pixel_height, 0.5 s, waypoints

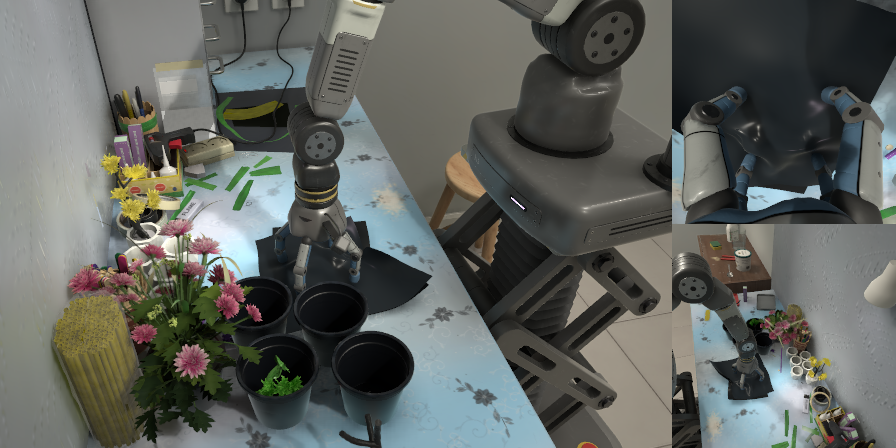R -30 615 697, -1 100 0, -93 -1 38, 103, tips 0 -58 123, 58 0 123, 0 58 123, -59 0 123. Camera 628, 0 61 79, 100 0 0

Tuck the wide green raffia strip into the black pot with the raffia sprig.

R315263009500506500499t500501500i499500500m500501500r500500500
